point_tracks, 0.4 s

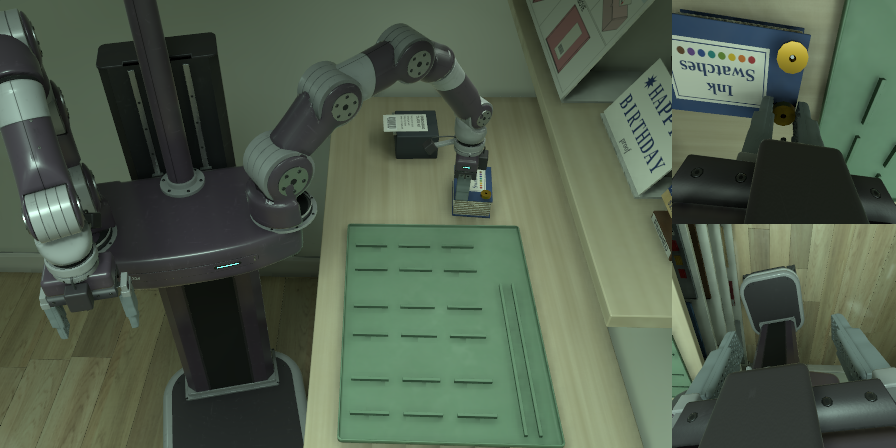R -361 149 1042, 3 73 69, -98 15 -12, 94. L 297 -78 1604, 2 73 69, -18 68 -71, 23. Base. Camera 1122, -3 -73 -69
0: (75.6, 267.0, 0.959)
1: (136.1, 314.7, 1.048)
2: (59.7, 326.8, 1.035)
10: (467.1, 148.8, 1.521)
11: (460.9, 195.7, 1.588)
12: (461.9, 183.9, 1.619)
base: (0.000, 0.000, 0.000)

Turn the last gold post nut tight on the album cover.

0: (75.9, 267.0, 0.959)
1: (136.4, 314.6, 1.048)
2: (59.9, 326.7, 1.035)
10: (466.4, 151.4, 1.524)
11: (455.0, 194.3, 1.601)
12: (466.8, 189.9, 1.612)
